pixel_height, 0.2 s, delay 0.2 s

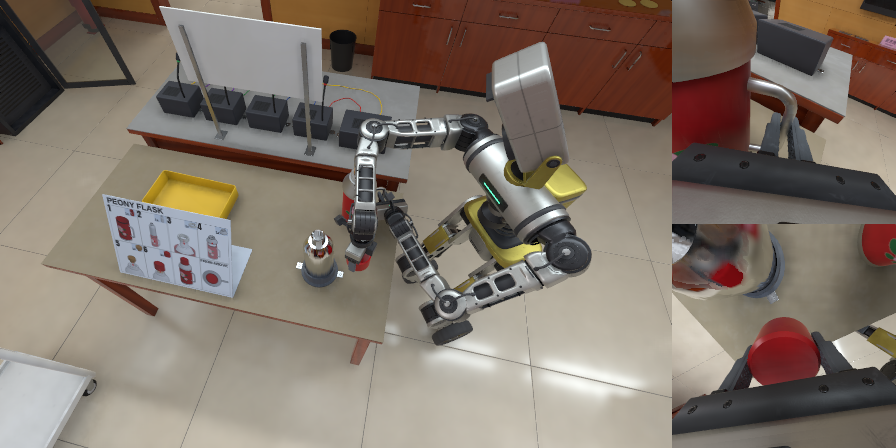R 91 929 459, 0 100 0, 48 0 88, 74. L 197 978 746, -17 34 92, 98 0 18, 12. Base. Camera 1089, 2 85 53, 100 -2 0

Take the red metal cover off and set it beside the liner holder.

R355284080499500500486 L382194110500500500488 B500500500
